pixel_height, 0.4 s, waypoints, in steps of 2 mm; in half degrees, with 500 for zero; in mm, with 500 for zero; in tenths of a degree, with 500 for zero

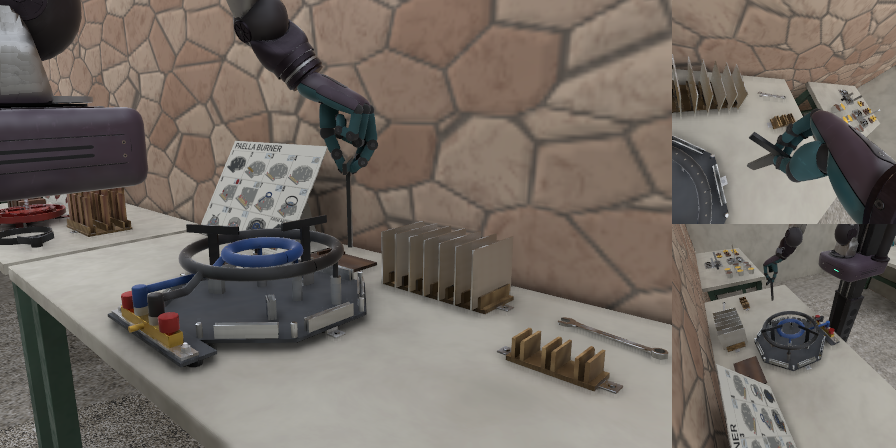R 17 88 805, 3 100 0, 100 -3 -9, 1, tips 15 39 124, 23 54 125, 6 54 125, -10 42 56, -22 41 51. Base. Camera 1189, 0 22 98, 100 2 0

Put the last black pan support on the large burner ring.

R273170543500468499499t502519492i499492497m499491495r500500500l500500500 B500500500
